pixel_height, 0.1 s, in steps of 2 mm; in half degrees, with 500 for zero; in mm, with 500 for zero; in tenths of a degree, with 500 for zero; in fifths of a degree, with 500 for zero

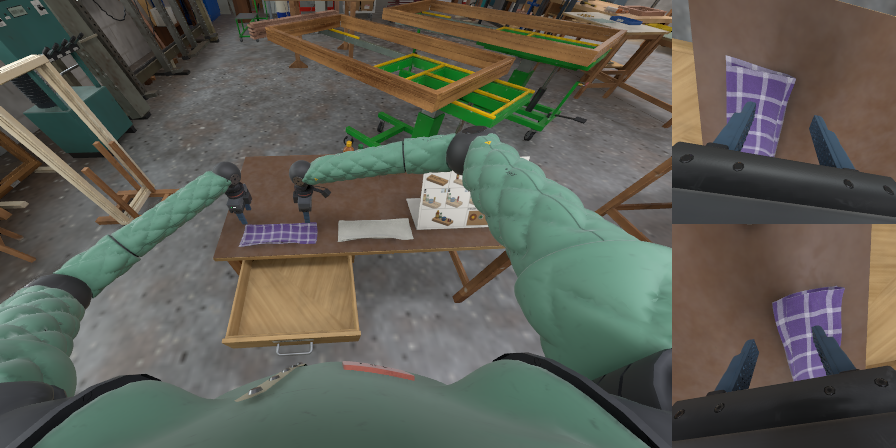R -115 707 606, 0 100 0, 3 0 -100, 65. L -368 707 598, 0 100 0, -3 0 100, 65. Base. Head -3 52. Camera 1640, 0 79 61, 100 0 0

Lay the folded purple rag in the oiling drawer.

R307213464500500500500 L246215464499500500500 B500500500
